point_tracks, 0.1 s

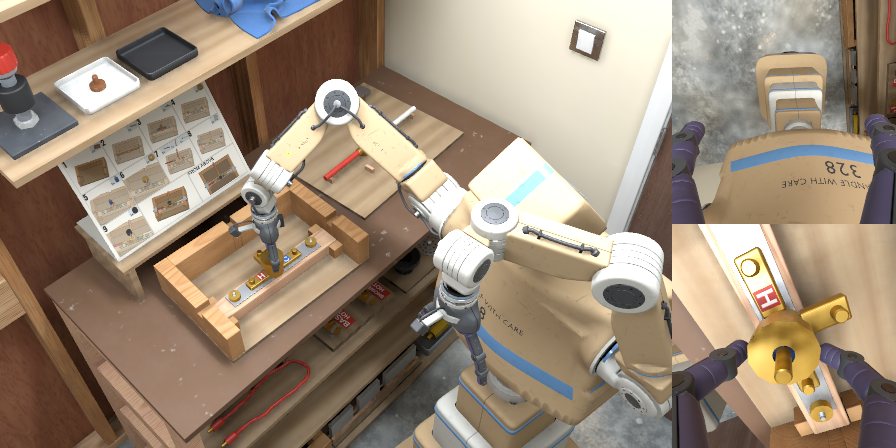R -155 80 1753, 5 67 74, -28 -70 66, 54, tips 0 -35 146, 0 35 147. L 197 209 1223, 5 67 74, -58 -58 57, 126, tips 0 75 146, 0 -74 147. Base. Camera 1446, -4 -67 -74
0: (265.4, 222.5, 1.664)
1: (274.6, 266.9, 1.729)
2: (268.0, 244.9, 1.777)
3: (0.000, -0.035, 0.146)
4: (0.000, 0.035, 0.147)
10: (456.3, 304.6, 1.134)
11: (422.8, 318.1, 1.264)
12: (480.7, 376.6, 1.181)
13: (0.000, 0.075, 0.146)
14: (0.000, -0.074, 0.147)
base: (0.000, 0.000, 0.000)

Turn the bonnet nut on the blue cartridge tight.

0: (265.5, 222.4, 1.665)
1: (273.3, 264.4, 1.734)
2: (269.4, 247.1, 1.772)
3: (0.000, -0.013, 0.140)
4: (0.000, 0.002, 0.136)
10: (456.2, 304.6, 1.134)
11: (422.7, 318.1, 1.264)
12: (480.6, 376.6, 1.181)
